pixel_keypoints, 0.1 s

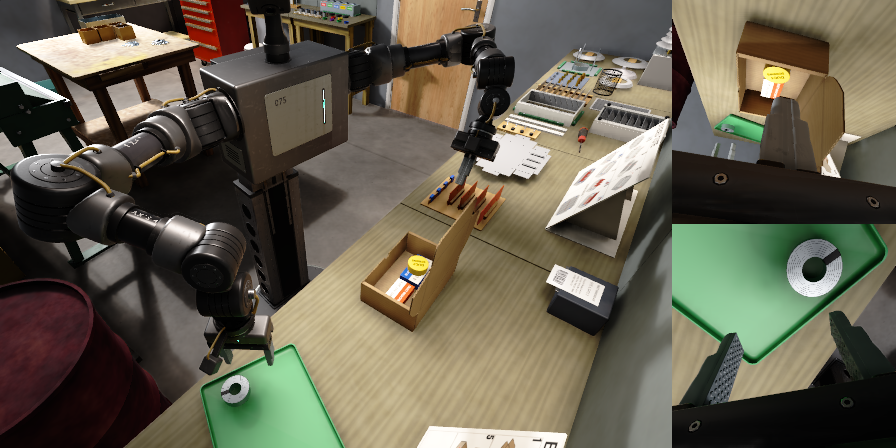R -173 267 711, 2 74 67, -100 -2 5, 74. L 337 -118 963, -34 92 21, 80 40 -46, 0. Base. Camera 776, -1 -75 -66

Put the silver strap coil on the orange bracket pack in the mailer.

R381676498420722502370724493 L641370501 B500500500
